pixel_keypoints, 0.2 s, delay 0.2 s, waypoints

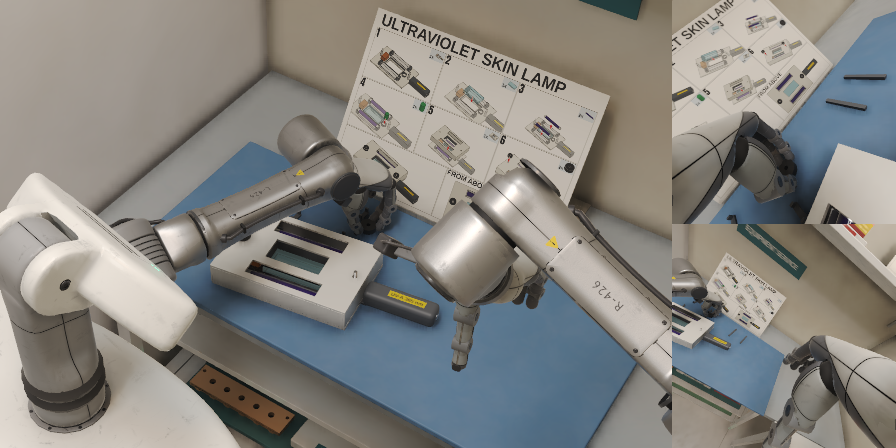R 164 110 1251, -2 72 70, 60 -55 58, 104, tips 9 -10 133, 25 112 135, 7 113 135, -11 113 131. L 54 -1 1846, -2 71 70, -83 38 -41, 19, tips 15 -31 134, 27 -66 136, 7 -67 135, -11 -44 65. Base. Camera 1315, 2 -72 -70

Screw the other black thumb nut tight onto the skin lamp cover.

R658532500617696500673597500 L536416500526501501538493498t502482495i498510497m500507497r500499497 B500500500
